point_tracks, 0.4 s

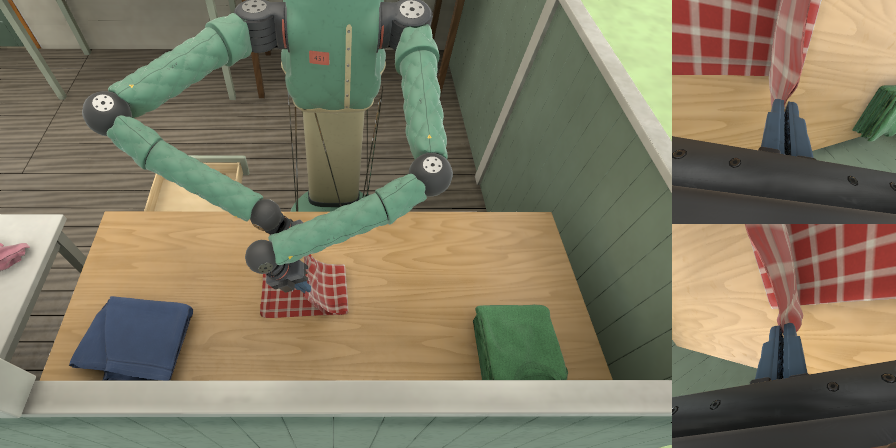R -93 80 1331, 49 50 71, -87 30 39, 3. L -89 190 1255, 49 50 71, 87 -29 -40, 3. Base. Camera 2116, 1 -57 -82
0: (283.1, 229.7, 1.246)
1: (308.3, 247.6, 1.327)
2: (302.2, 249.6, 1.336)
10: (281.1, 270.0, 1.170)
11: (308.0, 286.3, 1.251)
12: (301.6, 288.1, 1.260)
base: (0.000, 0.000, 0.000)

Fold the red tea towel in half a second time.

0: (266.1, 237.0, 1.274)
1: (294.1, 253.1, 1.350)
2: (289.2, 255.0, 1.359)
10: (262.9, 276.5, 1.198)
11: (292.8, 291.3, 1.274)
12: (287.5, 293.1, 1.283)
